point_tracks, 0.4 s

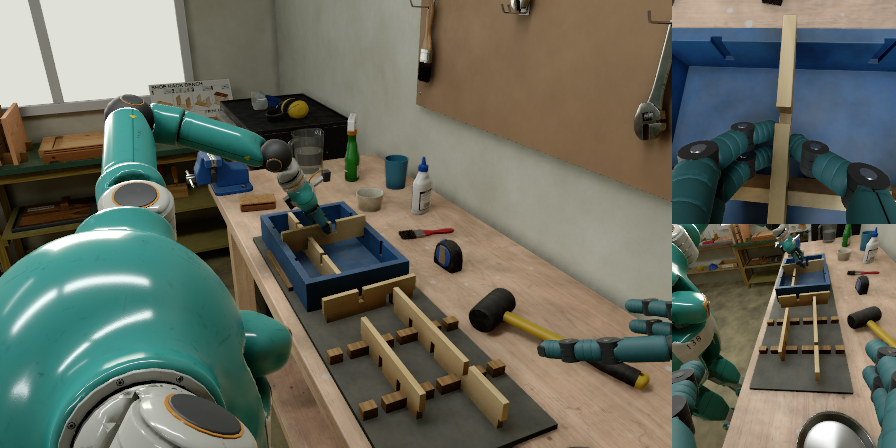R 276 112 529, -48 11 87, 86 -13 49, 126, tips 0 -75 146, 12 74 147, -12 74 147. L -28 7 1245, 44 66 61, 40 47 -79, 5, tips 0 10 145, 12 -12 146, -12 -12 146. Base. Camera 637, -1 -90 -43
0: (735.6, 342.1, 0.425)
1: (555.1, 348.6, 0.493)
2: (640.5, 315.5, 0.565)
3: (0.000, -0.075, 0.146)
4: (0.012, 0.074, 0.147)
5: (-0.012, 0.074, 0.147)
10: (300.0, 191.8, 1.172)
11: (325.4, 228.4, 1.235)
12: (321.5, 223.6, 1.255)
13: (0.000, 0.010, 0.145)
14: (0.012, -0.012, 0.146)
15: (-0.012, -0.012, 0.146)
base: (0.000, 0.000, 0.000)

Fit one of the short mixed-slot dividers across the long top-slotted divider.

0: (735.7, 341.9, 0.426)
1: (555.5, 348.4, 0.494)
2: (640.7, 315.5, 0.566)
10: (301.0, 196.6, 1.178)
11: (325.7, 232.6, 1.243)
12: (322.6, 228.6, 1.259)
13: (0.000, -0.017, 0.129)
14: (0.012, 0.011, 0.135)
15: (-0.012, 0.012, 0.134)
